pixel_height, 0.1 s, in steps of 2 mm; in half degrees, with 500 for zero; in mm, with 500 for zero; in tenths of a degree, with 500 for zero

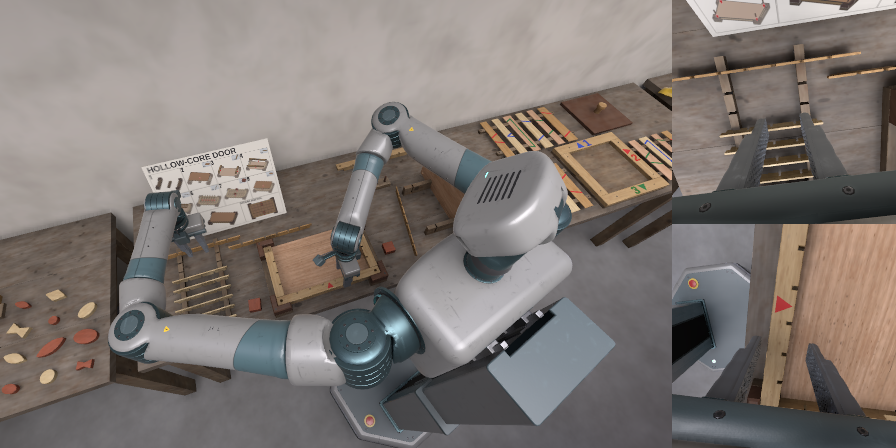R 43 1003 415, 1 100 0, -33 0 94, 57. L -438 962 481, 0 100 0, 94 0 34, 40. Base. Camera 1904, 2 85 52, 100 -2 0

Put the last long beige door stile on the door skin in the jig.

R348254462 L197249471 B500500500
